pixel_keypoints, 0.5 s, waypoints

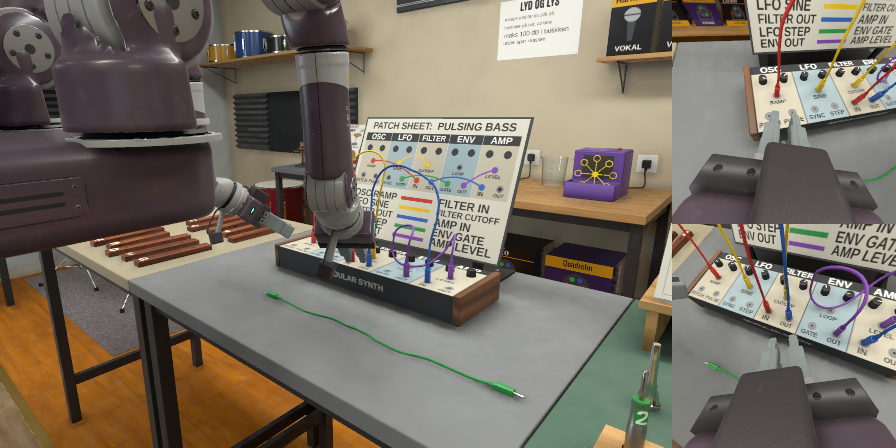R 36 54 842, 20 46 86, 97 0 -22, 16. L -113 11 1021, 72 46 52, 46 24 -85, 16. Base. Camera 363, -2 -97 -25

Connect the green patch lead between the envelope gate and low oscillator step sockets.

R551473375541569343572558356 L400438455431515431432501451 B500500500
